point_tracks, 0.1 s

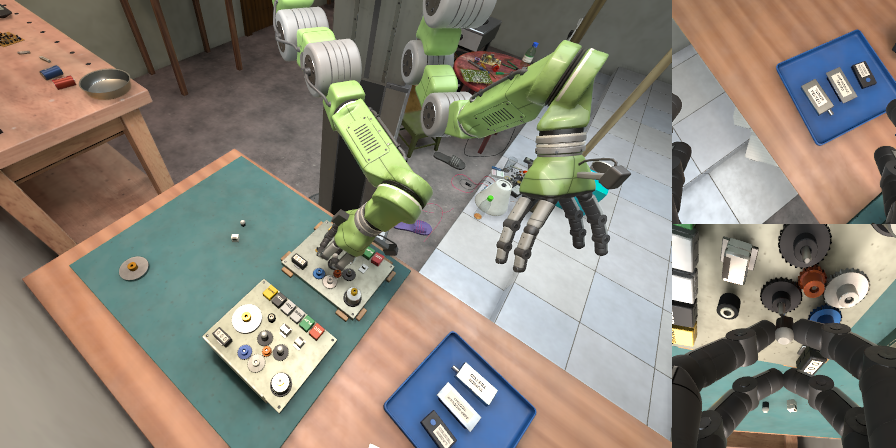R -13 61 707, -47 42 77, -31 75 -59, 8, tips 18 -12 147, 18 13 146, -18 6 145, -18 -8 145. L 336 43 499, 9 96 25, -97 14 -20, 126, tips 18 74 147, 18 -74 147, -18 -74 147, -18 74 147. Base. Camera 1518, 8 -60 -80
0: (357.7, 228.3, 0.614)
1: (331.1, 245.3, 0.716)
2: (327.0, 255.6, 0.699)
3: (0.018, -0.012, 0.147)
4: (0.018, 0.013, 0.146)
5: (-0.018, 0.006, 0.145)
6: (-0.018, -0.008, 0.145)
10: (556.4, 173.7, 0.469)
11: (510.2, 258.5, 0.484)
12: (588.2, 243.4, 0.514)
13: (0.018, 0.074, 0.147)
14: (0.018, -0.074, 0.147)
15: (-0.018, -0.074, 0.147)
16: (-0.018, 0.074, 0.147)
base: (0.000, 0.000, 0.000)

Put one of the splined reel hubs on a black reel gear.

0: (357.5, 229.0, 0.616)
1: (330.4, 247.4, 0.714)
2: (327.5, 254.6, 0.703)
3: (0.018, -0.007, 0.145)
4: (0.018, 0.007, 0.144)
5: (-0.018, 0.003, 0.144)
6: (-0.018, -0.005, 0.144)
10: (556.0, 173.7, 0.469)
11: (509.8, 258.6, 0.484)
12: (587.9, 243.5, 0.513)
